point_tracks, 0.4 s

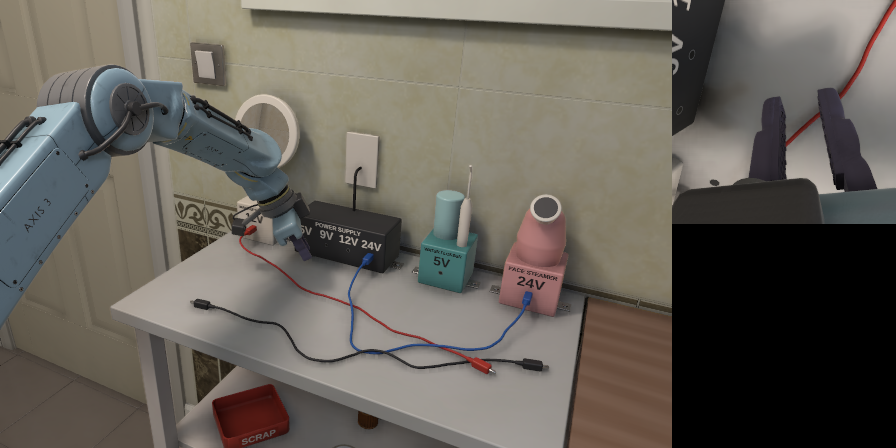R -60 42 1002, 43 79 43, 12 42 -90, 22. Base. Camera 522, 2 -91 -42
0: (271.5, 192.6, 0.950)
1: (301.9, 240.5, 1.021)
2: (303.5, 250.8, 0.983)
base: (0.000, 0.000, 0.000)

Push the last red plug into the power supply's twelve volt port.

0: (299.6, 199.3, 0.927)
1: (331.9, 252.5, 0.982)
2: (327.5, 263.3, 0.944)
